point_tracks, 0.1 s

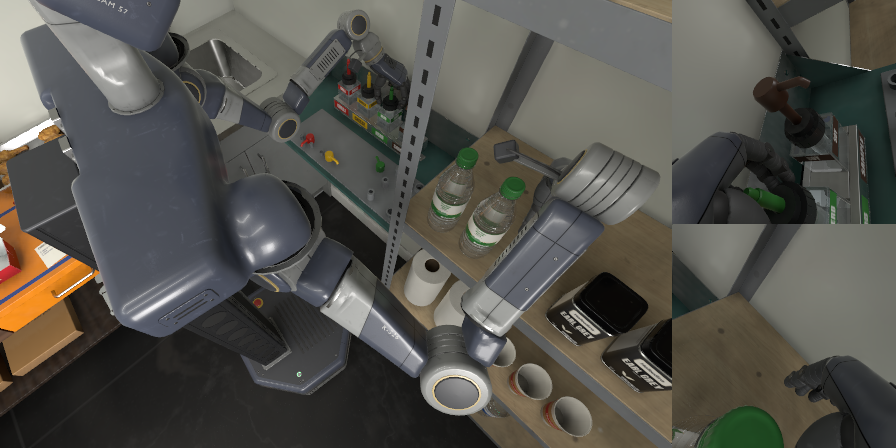R 348 -32 580, 6 49 87, 58 -73 36, 96, tips 15 -12 123, 21 106 124, 4 106 125, -13 107 122, -28 104 102. L 161 -362 992, 6 48 87, -96 -20 17, 46, tips 15 -16 125, 24 -76 126, 6 -77 125, -10 -42 57, -22 -41 52. Base. Camera 1744, -7 -48 -87
0: (575.0, 159.5, 0.475)
1: (523.5, 229.4, 0.559)
2: (547.9, 181.9, 0.601)
3: (0.015, -0.012, 0.123)
4: (0.021, 0.106, 0.124)
5: (0.004, 0.106, 0.125)
6: (-0.013, 0.107, 0.122)
7: (-0.028, 0.104, 0.102)
10: (393.1, 64.4, 0.887)
11: (378.3, 99.2, 0.998)
12: (400.3, 102.3, 0.986)
13: (0.015, -0.016, 0.125)
14: (0.024, -0.076, 0.126)
15: (0.006, -0.077, 0.125)
16: (-0.010, -0.042, 0.057)
17: (-0.022, -0.041, 0.052)
base: (0.000, 0.000, 0.000)

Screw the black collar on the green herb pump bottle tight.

0: (574.9, 159.5, 0.475)
1: (523.6, 229.4, 0.559)
2: (547.9, 181.9, 0.601)
10: (393.2, 64.6, 0.887)
11: (378.1, 102.9, 0.991)
12: (400.6, 99.0, 0.993)
13: (0.015, -0.015, 0.125)
14: (0.024, -0.078, 0.126)
15: (0.006, -0.078, 0.126)
16: (-0.010, -0.042, 0.058)
17: (-0.021, -0.041, 0.053)
